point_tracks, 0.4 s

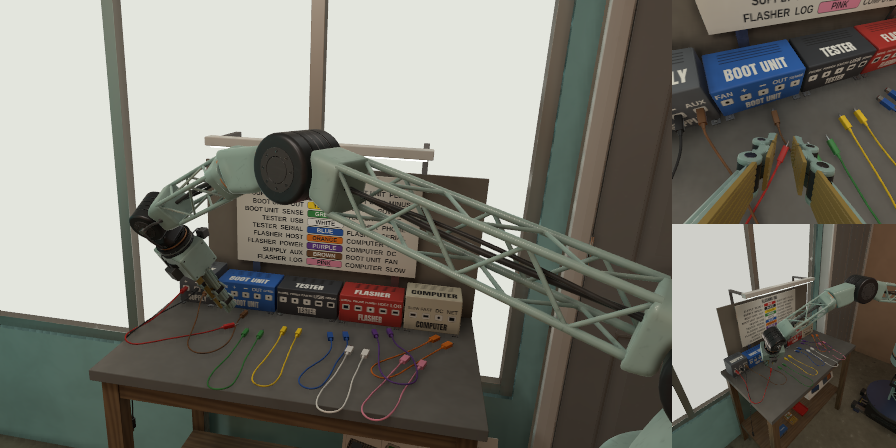R -308 212 1388, 33 68 65, 76 22 -61, 24. Camera 694, 4 -96 -28
0: (200.9, 273.2, 1.310)
1: (218.0, 297.7, 1.401)
2: (228.0, 302.7, 1.374)

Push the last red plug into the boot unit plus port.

0: (198.6, 285.1, 1.328)
1: (219.0, 309.4, 1.415)
2: (226.9, 315.2, 1.383)
